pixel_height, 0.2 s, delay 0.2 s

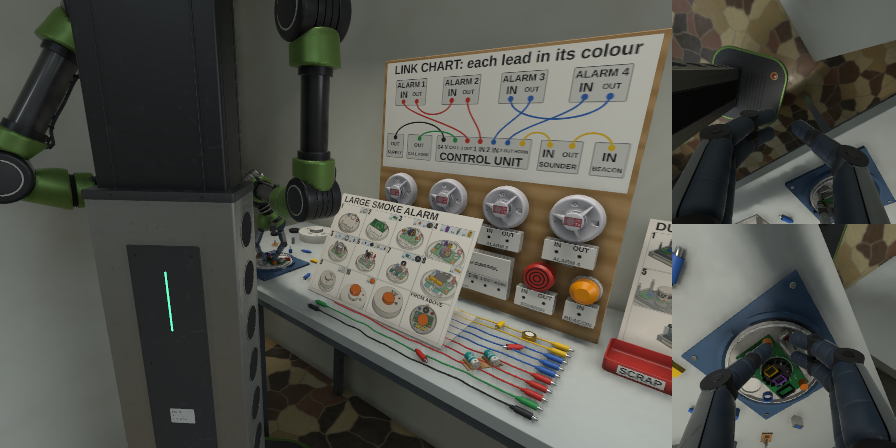R -210 420 1109, -11 99 -4, -94 -11 -31, 18, tips 0 -21 148, 12 15 147, -12 14 147. L -397 388 986, -3 100 -4, -10 3 99, 17, tips 0 17 146, 12 -17 146, -12 -17 147. Base. Camera 474, 0 27 96, 100 -1 0

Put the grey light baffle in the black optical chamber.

R268248075500500501497t500504498i500500500m500500500 L195258086500500500499t500500500i500500500m500500500 B500500500
